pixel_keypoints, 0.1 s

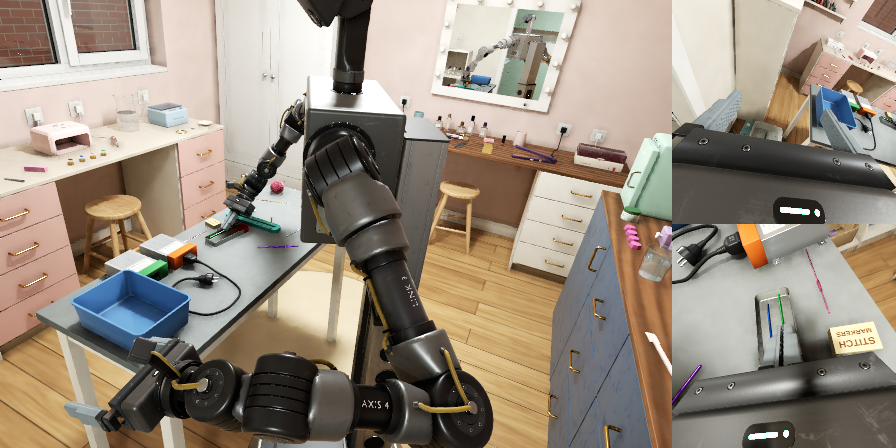R -412 10 1576, -49 83 -26, -82 -33 48, 2. L -319 215 604, -90 3 44, 37 -48 79, 110. Base. Camera 811, 8 -88 -46

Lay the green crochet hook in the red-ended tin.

R407468504390508507388506503 L337740500310675500238779500 B500500500
